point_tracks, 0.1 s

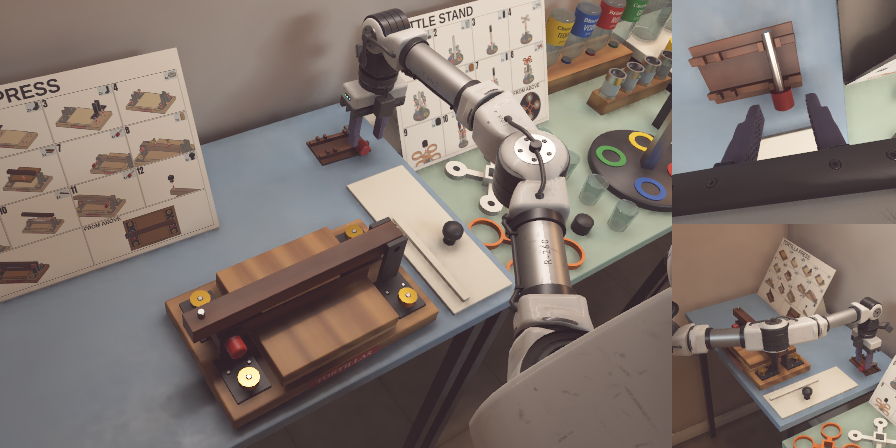R 57 -168 1251, -12 66 74, 86 -30 40, 44. Base. Camera 1666, 12 -66 -74
0: (375.1, 82.4, 1.162)
1: (350.4, 138.5, 1.238)
2: (379.2, 130.0, 1.264)
base: (0.000, 0.000, 0.000)

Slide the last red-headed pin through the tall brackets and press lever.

0: (373.3, 89.1, 1.172)
1: (350.3, 144.0, 1.249)
2: (376.2, 136.2, 1.273)
